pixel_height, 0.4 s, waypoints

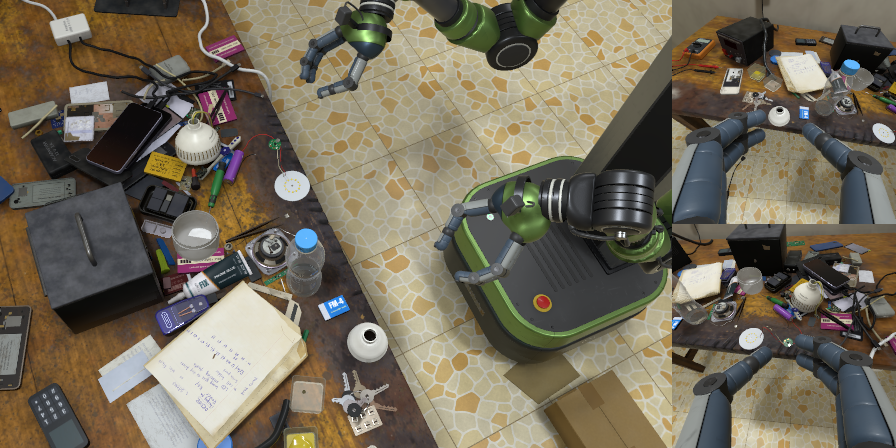R 28 928 772, -66 59 -46, -57 0 82, 25, tips 0 -22 145, 12 20 147, -12 20 147. L 230 873 414, -72 57 -39, -48 0 88, 40, tips 0 29 146, 12 -28 147, -12 -28 147. Camera 1060, 6 88 47, 100 -7 0

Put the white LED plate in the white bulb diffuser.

R292118062502439497501t500500500i500500500m500500500 L454257187500500500501t500500500i500500500m500500500
